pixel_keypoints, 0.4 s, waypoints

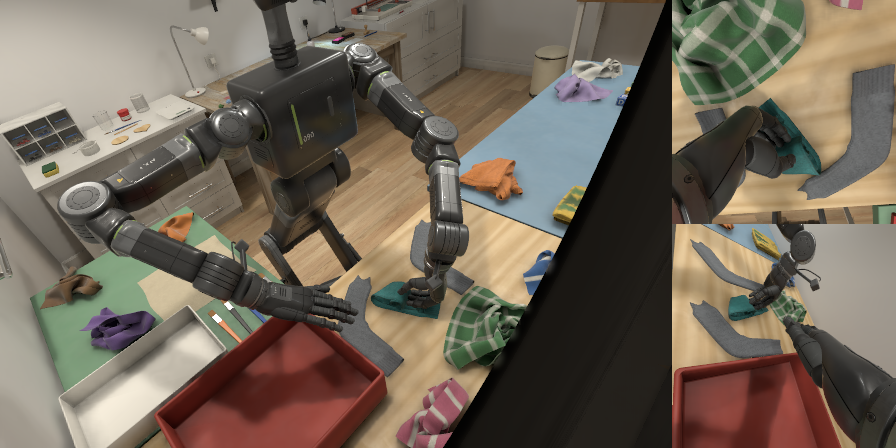R -63 206 808, 22 74 63, 97 -21 -10, 28, tips 56 104 74, 26 141 100, 4 153 102, -17 145 97, -40 123 85. L 177 179 962, -63 35 69, -69 -67 -28, 19, tips 15 -30 125, 21 -64 126, 4 -63 125, -12 -64 122, -28 -66 109. Base. Camera 1619, -17 -75 -64

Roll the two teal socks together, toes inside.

R452591500457649500481642500t501500500i500503496m500500500 L601575491566600503581615494t500501499i500499500m500498500r500498500l501498500 B500500500
